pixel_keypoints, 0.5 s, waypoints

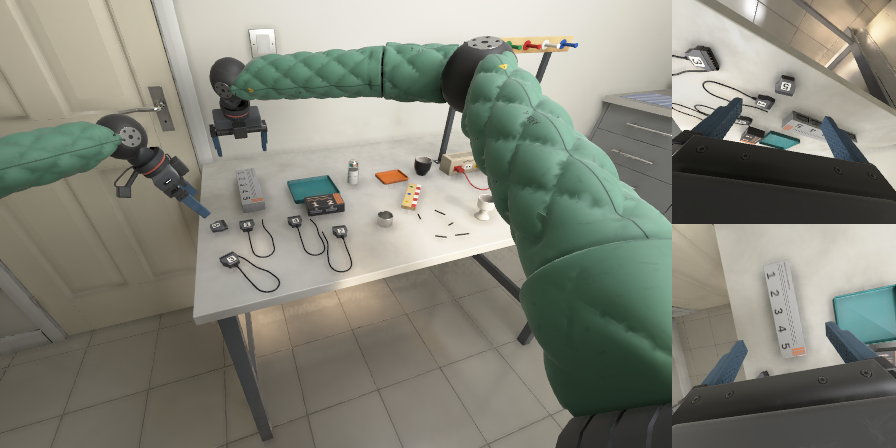R -263 -211 833, -15 51 84, 94 -20 28, 110. L -347 -57 746, 39 56 73, -56 -49 67, 110. Camera 494, 0 -81 -59

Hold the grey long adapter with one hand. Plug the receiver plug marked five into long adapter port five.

R406388572394436570429427558 L329444544364480510370499568
